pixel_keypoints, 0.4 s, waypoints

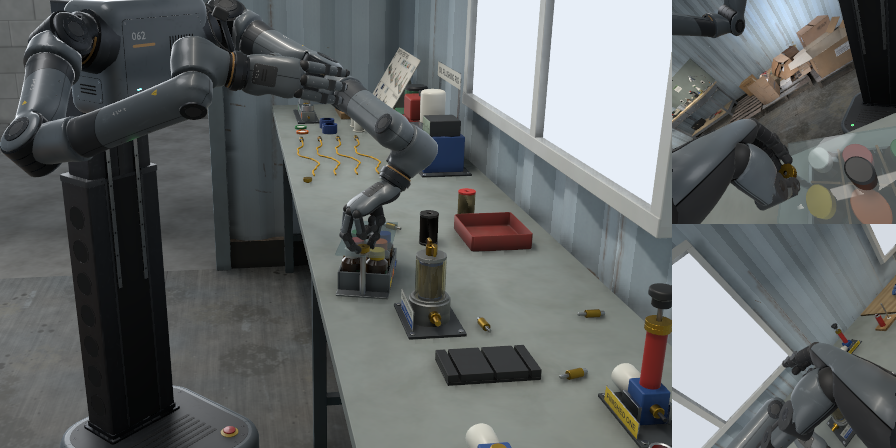R -39 -264 1428, 55 -6 83, 82 25 -52, 96, tips 17 -13 122, 29 106 123, 6 107 125, -18 107 121. L 54 40 1644, 0 94 33, 92 -13 36, 19, tips 20 -28 123, 25 -64 125, 6 -63 124, -14 -42 56. Base. Camera 692, 0 -94 -33

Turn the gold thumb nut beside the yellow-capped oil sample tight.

R436266500 L525443498534525499515530498t500501500i500499500m500499500r500500500 B500500500
